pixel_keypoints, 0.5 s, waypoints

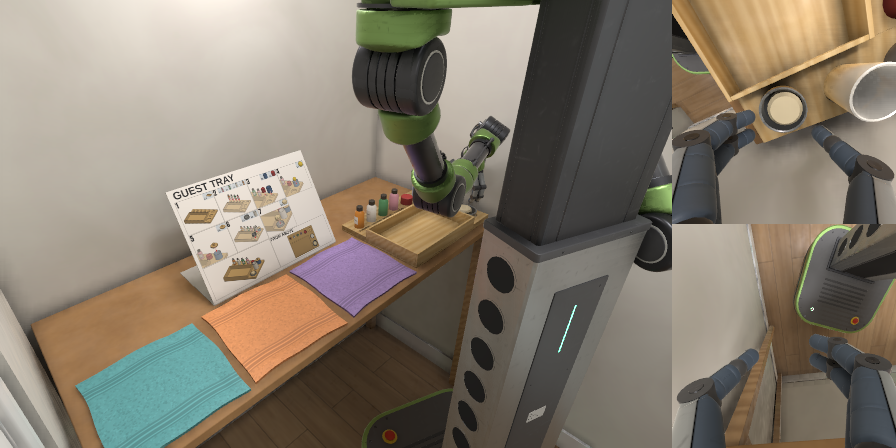R 558 112 1177, 1 87 50, -74 34 -58, 55, tips 0 -37 146, 12 36 147, -12 36 147. L 436 -103 1337, 2 86 50, -26 -48 84, 62, tips 0 40 145, 12 -39 146, -12 -39 147. Base. Camera 677, -2 -87 -50

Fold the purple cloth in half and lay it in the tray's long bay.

R698503500695548500683564500t500499500i500501500m500501500 L618390457606436463620453454t500499500i500500500m500500500 B500501500
